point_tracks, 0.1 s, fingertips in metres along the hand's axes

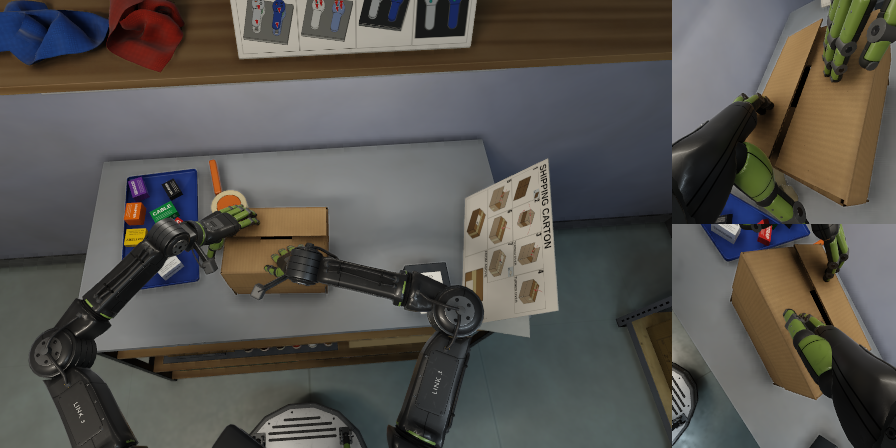R -95 151 1054, 15 65 75, -49 -61 63, 29, tips 55 104 74, 27 144 97, 4 153 103, -18 145 98, -40 123 85. L -265 51 1124, 1 42 91, -69 66 -29, 96, tips 15 37 106, 21 -128 108, 4 -130 108, -13 -131 104, -31 -125 83. Base. Camera 1237, 1 -44 -90
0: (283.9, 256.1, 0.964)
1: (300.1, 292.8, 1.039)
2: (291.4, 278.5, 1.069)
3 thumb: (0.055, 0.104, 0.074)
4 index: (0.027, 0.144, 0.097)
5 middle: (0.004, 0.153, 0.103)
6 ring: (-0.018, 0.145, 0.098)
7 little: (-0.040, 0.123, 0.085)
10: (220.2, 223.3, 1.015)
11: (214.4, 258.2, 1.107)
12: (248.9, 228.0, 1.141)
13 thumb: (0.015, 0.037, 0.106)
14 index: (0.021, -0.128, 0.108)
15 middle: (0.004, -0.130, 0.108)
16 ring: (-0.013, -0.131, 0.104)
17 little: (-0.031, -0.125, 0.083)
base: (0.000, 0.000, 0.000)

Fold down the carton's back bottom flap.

0: (283.3, 257.2, 0.956)
1: (299.2, 293.6, 1.030)
2: (293.2, 283.9, 1.053)
4 index: (0.027, 0.143, 0.097)
5 middle: (0.004, 0.144, 0.111)
10: (220.8, 217.7, 1.006)
11: (213.4, 253.8, 1.096)
12: (248.8, 224.3, 1.132)
13 thumb: (0.016, 0.037, 0.106)
14 index: (0.023, -0.125, 0.110)
16 ring: (-0.012, -0.131, 0.105)
17 little: (-0.031, -0.124, 0.083)
